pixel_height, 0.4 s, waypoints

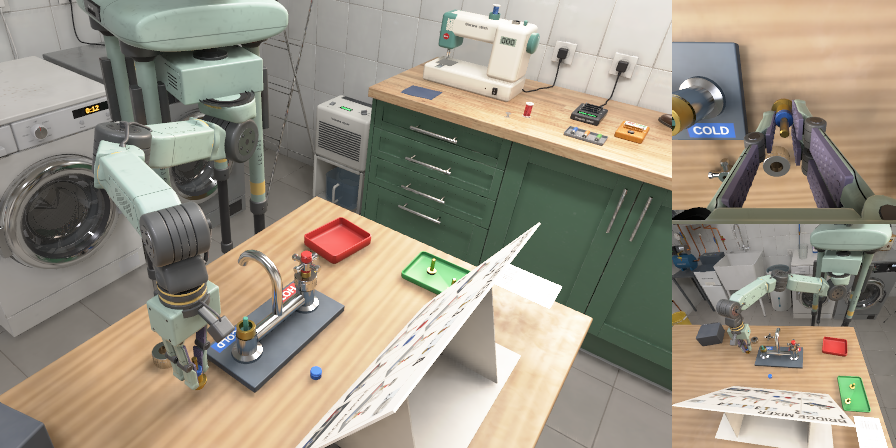R -179 628 521, -1 100 -1, -59 -1 -81, 17. Base. Camera 681, 3 56 83, 100 -6 0

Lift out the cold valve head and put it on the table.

R193372040500500500483 B500500500
